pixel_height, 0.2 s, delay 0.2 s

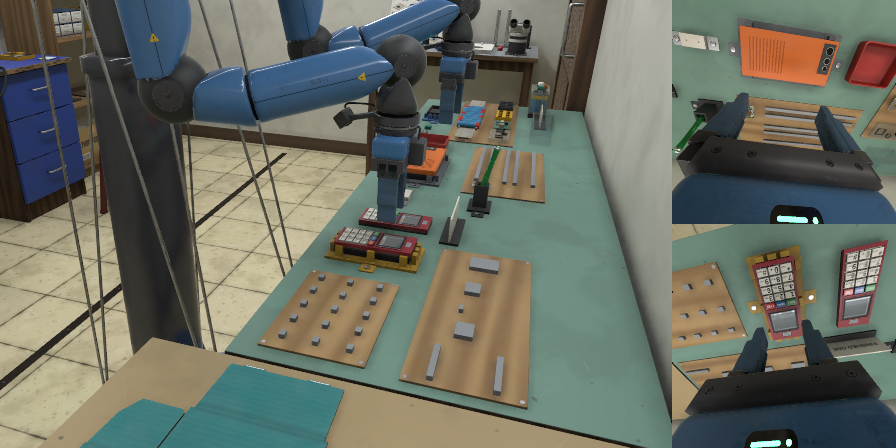R 94 354 829, 0 100 0, 31 0 95, 50. L 258 303 1243, 0 100 0, 36 0 93, 94. Base. Camera 440, 1 42 91, 100 -2 0

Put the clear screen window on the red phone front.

R385184120500500500544 L449112137 B500500500
